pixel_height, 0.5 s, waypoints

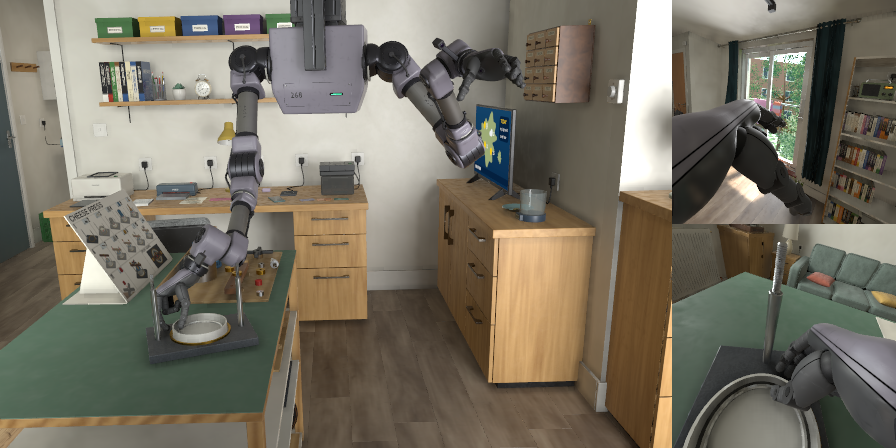R -412 562 1286, 8 92 -37, -100 8 -2, 20, tips 15 29 124, 22 64 126, 5 64 125, -11 40 66, -27 37 59. L 313 9 1228, -24 59 -77, -72 42 55, 96, tips 15 12 123, 26 -105 124, 5 -106 125, -16 -106 122, -40 -102 103. Base. Camera 607, -1 24 97, 100 2 0

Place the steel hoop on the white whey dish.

R174304075500505506499t500499500i500500500m500500500r500500500l500500500 B500500500
